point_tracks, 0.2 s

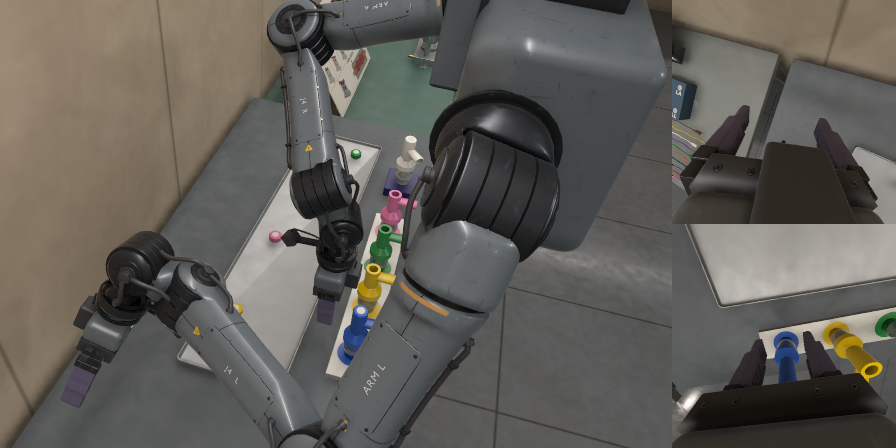R -11 149 1120, -9 72 69, 26 -65 71, 53. L -356 214 879, -49 78 39, 5 -42 91, 94. Base. Camera 1010, 9 -72 -68
0: (334.5, 259.6, 1.038)
1: (323.5, 318.8, 1.094)
2: (333.9, 289.5, 1.146)
10: (117.1, 310.6, 0.832)
11: (104.3, 346.8, 0.930)
12: (70.9, 397.6, 0.827)
base: (0.000, 0.000, 0.000)

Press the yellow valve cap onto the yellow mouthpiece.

0: (309.7, 258.3, 1.059)
1: (299.6, 316.6, 1.115)
2: (311.2, 288.1, 1.167)
10: (117.1, 310.6, 0.832)
11: (104.2, 346.9, 0.930)
12: (70.9, 397.6, 0.827)
